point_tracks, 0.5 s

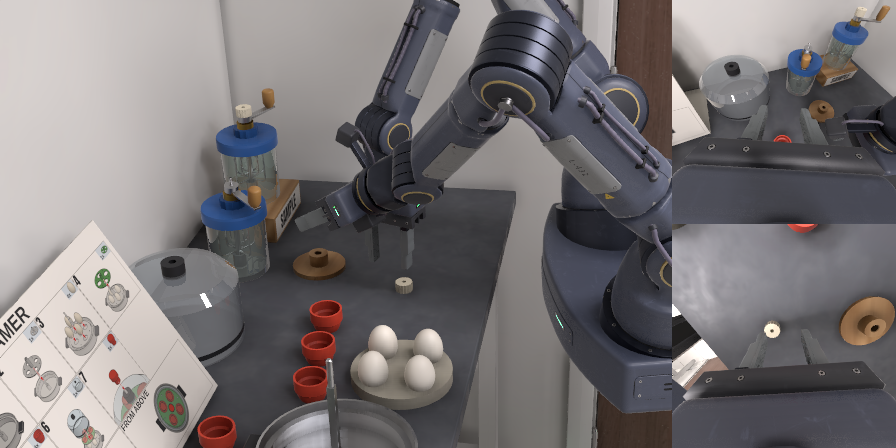R 87 53 1806, 7 88 47, -85 -19 48, 49. L -28 -13 1639, -61 25 75, 65 -39 65, 46. Base. Camera 951, -7 -88 -47
0: (385.7, 189.2, 1.750)
1: (408.2, 260.2, 1.790)
2: (370.6, 251.4, 1.823)
10: (367.8, 192.0, 1.549)
11: (330.9, 205.6, 1.661)
12: (301.0, 223.1, 1.618)
base: (0.000, 0.000, 0.000)

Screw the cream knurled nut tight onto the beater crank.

0: (400.1, 202.8, 1.752)
1: (423.5, 271.8, 1.796)
2: (383.0, 265.9, 1.821)
base: (0.000, 0.000, -0.001)
